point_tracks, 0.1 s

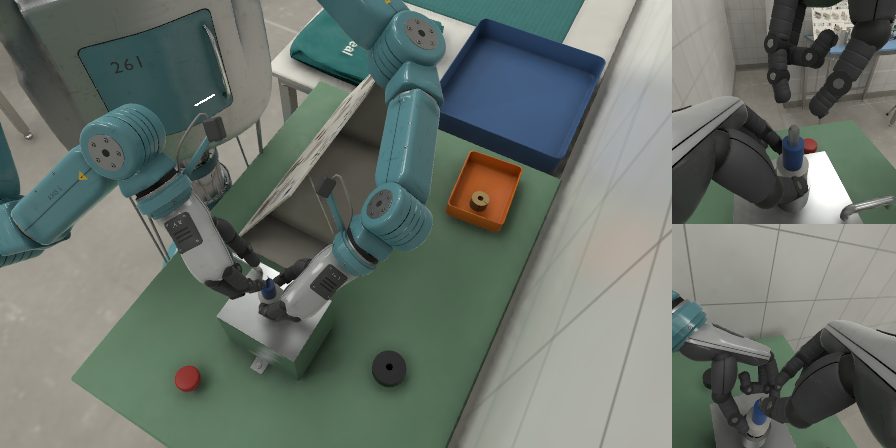R -107 62 656, 44 37 82, 24 83 -51, 8, tips 16 30 125, 15 64 126, 6 44 74. L -91 101 726, -59 18 79, 39 -79 47, 14, tips 15 -27 124, 15 -67 126, 7 -45 63. Base. Camera 840, -1 -52 -85
0: (189.5, 238.7, 0.558)
1: (250.7, 261.1, 0.663)
2: (254.1, 280.3, 0.649)
3: (0.016, 0.030, 0.125)
4: (0.015, 0.064, 0.126)
5: (0.006, 0.044, 0.074)
10: (318.9, 286.4, 0.631)
11: (276.8, 283.3, 0.734)
12: (266.0, 303.8, 0.718)
13: (0.015, -0.027, 0.124)
14: (0.015, -0.067, 0.126)
15: (0.007, -0.045, 0.063)
base: (0.000, 0.000, 0.000)

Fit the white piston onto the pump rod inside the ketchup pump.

0: (189.3, 238.7, 0.558)
1: (250.5, 261.1, 0.663)
2: (253.9, 280.4, 0.649)
3: (0.015, 0.030, 0.125)
4: (0.015, 0.064, 0.125)
5: (0.006, 0.043, 0.074)
10: (319.0, 287.4, 0.634)
11: (274.8, 288.3, 0.733)
12: (268.5, 300.3, 0.724)
13: (0.016, -0.042, 0.120)
14: (0.017, -0.052, 0.121)
